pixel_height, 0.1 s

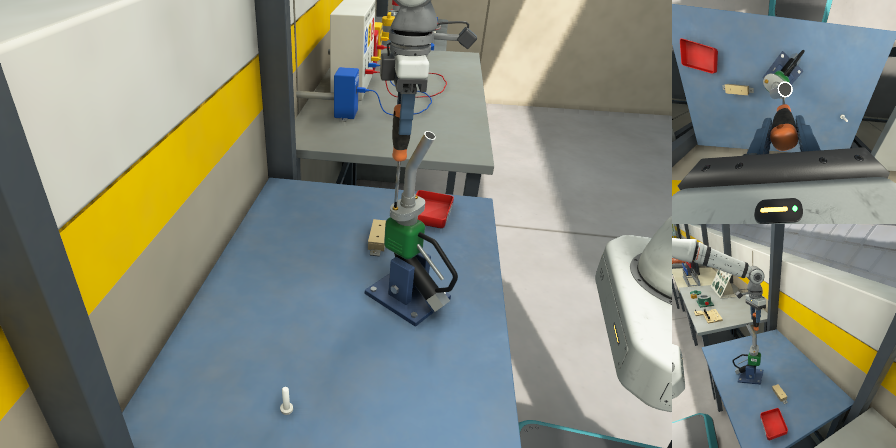R 117 347 847, -1 100 0, 0 0 -100, 33. Base. Camera 744, 0 55 84, 100 0 0

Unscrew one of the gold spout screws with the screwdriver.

R403123393500477500490
